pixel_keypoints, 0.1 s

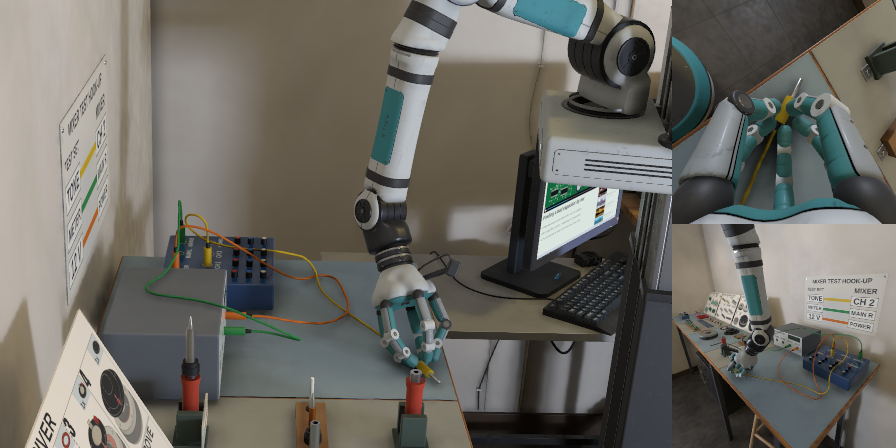R 135 212 1761, 25 93 -26, -97 22 -12, 21, tips 0 -19 146, 17 -6 146, 11 15 146, -10 15 145, -16 -6 146. Camera 853, 5 -93 -36

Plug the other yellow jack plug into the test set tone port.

R562591502592693501574700501t500504499i495502498m497496498r502496499l505502498
